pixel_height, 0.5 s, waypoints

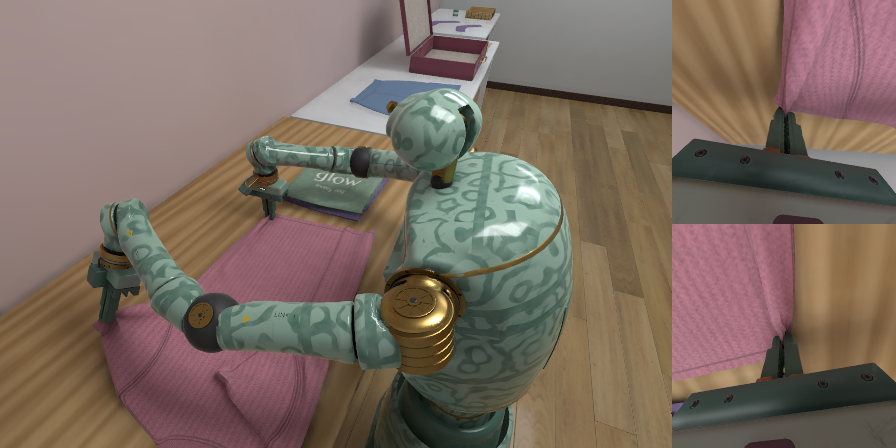R -188 711 974, 1 100 -1, -93 1 36, 4. L -455 644 532, -31 88 -35, 74 0 -67, 4. Base. Camera 725, 1 61 80, 100 -2 0

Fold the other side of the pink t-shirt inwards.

R270211027500500500498 L109308104499494501498 B500500500
